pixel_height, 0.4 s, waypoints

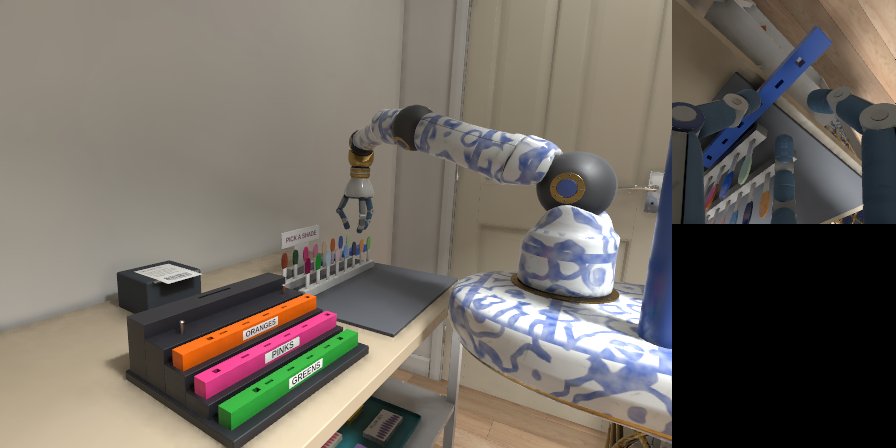R 70 225 1212, -2 100 4, 95 3 -32, 44, tips 0 -30 146, 26 15 147, -25 15 147. Base. Camera 325, 0 18 98, 100 -3 0

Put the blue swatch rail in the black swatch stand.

R353235072495525499501t500500500i500500500m500500500 B500500500
